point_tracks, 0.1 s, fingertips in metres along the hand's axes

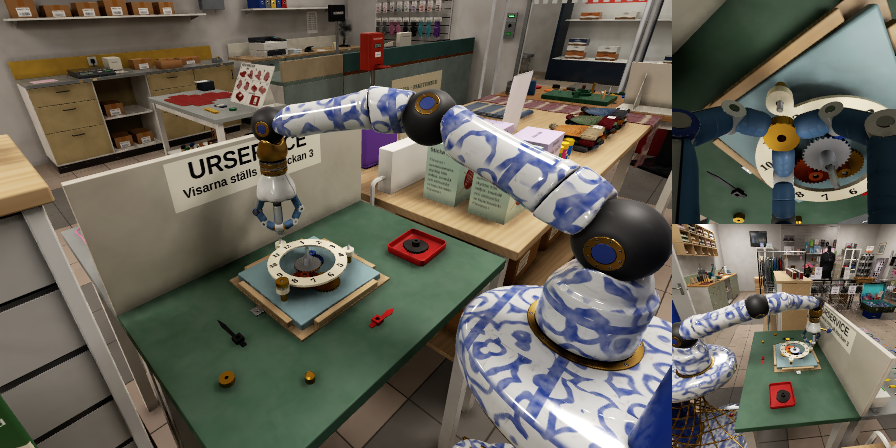R -131 17 897, 3 88 47, 93 15 -34, 19, tips 0 -19 132, 14 8 131, -15 8 131. Base. Camera 549, -2 -87 -49
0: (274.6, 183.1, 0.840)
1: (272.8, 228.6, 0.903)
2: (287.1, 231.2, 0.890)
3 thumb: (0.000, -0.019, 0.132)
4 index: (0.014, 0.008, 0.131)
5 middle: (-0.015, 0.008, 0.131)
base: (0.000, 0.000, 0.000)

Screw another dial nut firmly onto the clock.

0: (274.6, 183.5, 0.841)
1: (275.4, 229.2, 0.903)
2: (284.4, 230.8, 0.895)
3 thumb: (0.000, -0.010, 0.127)
4 index: (0.004, 0.002, 0.125)
5 middle: (-0.005, 0.001, 0.125)
